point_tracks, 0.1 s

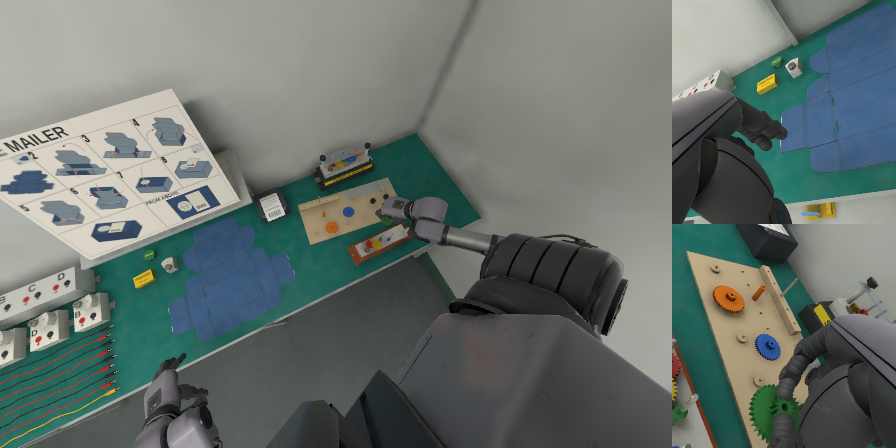R 197 -21 878, 2 30 95, -86 -49 17, 2, tips 15 32 108, 22 55 110, 5 45 62, -12 43 56, -28 40 51. L -397 417 614, 0 36 93, 74 62 -24, 96, tips 15 12 123, 26 -105 124, 5 -106 125, -16 -106 122, -40 -102 103. Base. Camera 1729, 0 -36 -93
0: (392.3, 206.2, 0.764)
1: (387.9, 219.0, 0.876)
2: (382.8, 216.2, 0.880)
3: (0.015, 0.032, 0.108)
4: (0.022, 0.055, 0.110)
5: (0.005, 0.045, 0.062)
6: (-0.012, 0.043, 0.056)
7: (-0.028, 0.040, 0.051)
10: (158.0, 389.5, 0.502)
11: (202.9, 392.1, 0.600)
12: (178.1, 358.7, 0.628)
13: (0.015, 0.012, 0.123)
14: (0.026, -0.105, 0.124)
15: (0.005, -0.106, 0.125)
16: (-0.016, -0.106, 0.122)
17: (-0.040, -0.102, 0.103)
base: (0.000, 0.000, 0.000)

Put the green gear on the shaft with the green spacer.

0: (392.2, 207.6, 0.761)
1: (386.8, 221.9, 0.872)
2: (383.3, 218.1, 0.877)
3: (0.016, 0.040, 0.106)
4: (0.021, 0.047, 0.105)
7: (-0.027, 0.040, 0.051)
10: (158.0, 389.5, 0.502)
11: (202.9, 392.1, 0.600)
12: (178.1, 358.6, 0.628)
